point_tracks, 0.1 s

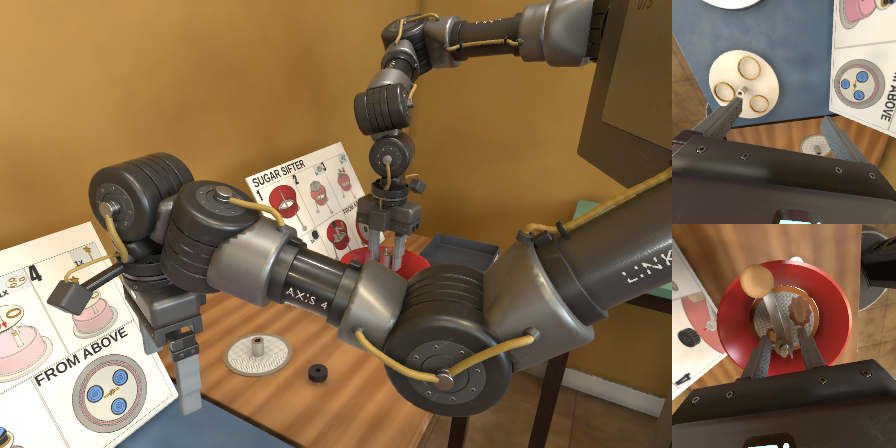R 95 70 879, -2 93 38, 84 22 -50, 38. L -188 165 517, -2 93 38, -61 -31 73, 110. Base. Camera 528, 2 -93 -38
0: (388.3, 200.4, 0.834)
1: (371.2, 255.4, 0.894)
2: (397.8, 263.2, 0.865)
10: (155.6, 274.9, 0.472)
11: (150.5, 340.0, 0.564)
12: (191.0, 402.5, 0.470)
base: (0.000, 0.000, 0.000)

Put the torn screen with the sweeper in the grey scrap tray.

0: (387.6, 216.6, 0.847)
1: (370.4, 269.8, 0.906)
2: (396.7, 278.0, 0.877)
